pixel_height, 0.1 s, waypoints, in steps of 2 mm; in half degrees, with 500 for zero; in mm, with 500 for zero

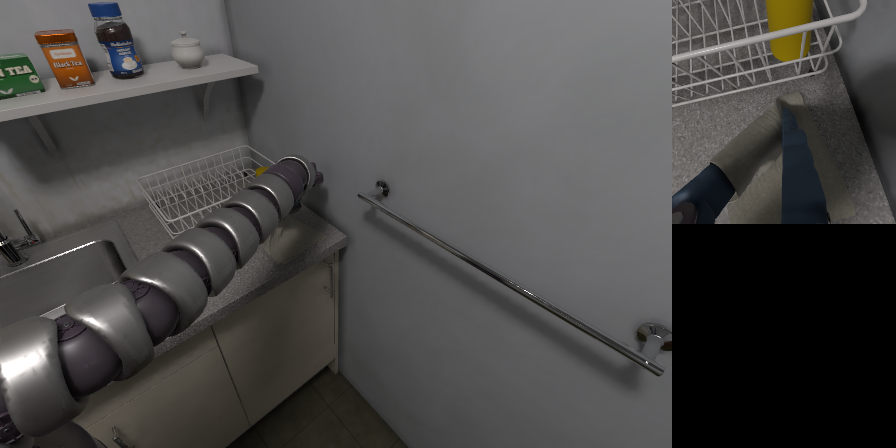R -189 650 880, -33 81 48, 80 -3 59, 2. Camera 1594, 0 61 79, 100 0 0

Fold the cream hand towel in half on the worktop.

R279215472500501500498
